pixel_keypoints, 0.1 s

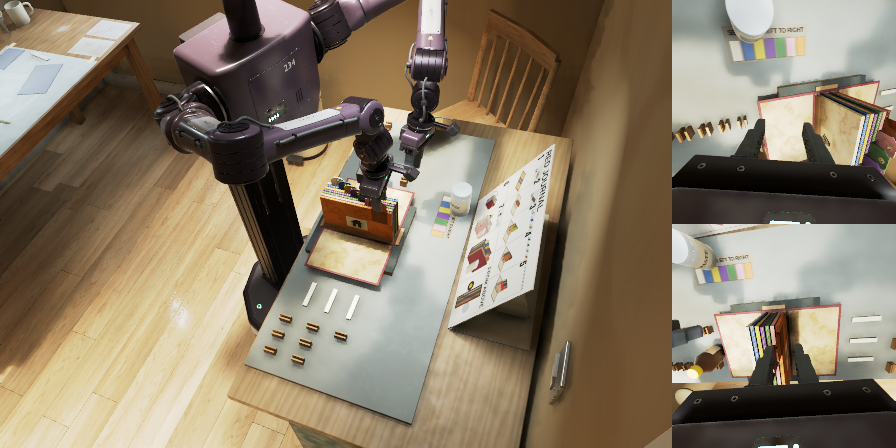R 107 -54 1265, 14 55 82, -36 80 -48, 25. L 205 -150 1396, -7 78 63, -53 50 -68, 48. Base. Camera 1185, -10 -61 -79

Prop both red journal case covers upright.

R527448473539459484530502482 L585363543562427520579419535 B500500500
